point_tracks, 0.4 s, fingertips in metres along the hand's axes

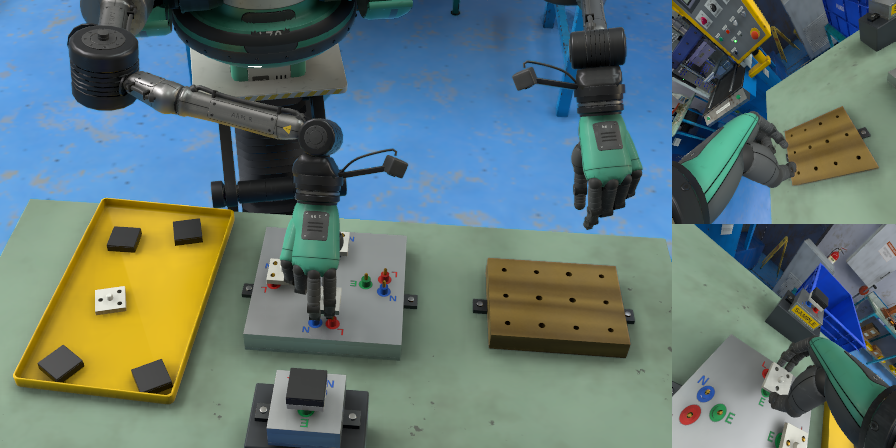R -16 100 1247, 0 74 68, -10 67 -73, 40, tips 15 17 124, 24 73 126, 6 73 125, -10 42 59, -22 41 53. L 345 -18 1248, 0 73 69, -13 -68 72, 13, tips 15 -27 124, 15 -67 126, 7 -44 74, -10 -40 66, -21 -39 60. Base. Camera 997, 0 -74 -68
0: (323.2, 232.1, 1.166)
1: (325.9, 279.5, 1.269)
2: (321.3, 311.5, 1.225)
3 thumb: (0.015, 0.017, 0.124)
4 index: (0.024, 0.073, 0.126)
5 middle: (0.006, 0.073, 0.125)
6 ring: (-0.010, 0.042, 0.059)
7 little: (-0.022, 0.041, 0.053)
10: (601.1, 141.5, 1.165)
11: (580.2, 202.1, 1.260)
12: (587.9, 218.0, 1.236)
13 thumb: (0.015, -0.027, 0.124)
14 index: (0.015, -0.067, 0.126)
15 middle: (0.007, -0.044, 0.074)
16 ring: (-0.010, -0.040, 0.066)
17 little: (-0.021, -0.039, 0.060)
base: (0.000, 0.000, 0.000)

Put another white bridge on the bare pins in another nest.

0: (323.9, 236.2, 1.173)
1: (325.2, 287.4, 1.270)
2: (321.7, 311.5, 1.236)
3 thumb: (0.015, 0.023, 0.124)
4 index: (0.024, 0.069, 0.125)
5 middle: (0.006, 0.069, 0.125)
10: (601.1, 141.4, 1.165)
11: (580.1, 202.0, 1.260)
12: (587.8, 217.9, 1.236)
15 middle: (0.006, -0.044, 0.073)
16 ring: (-0.010, -0.040, 0.067)
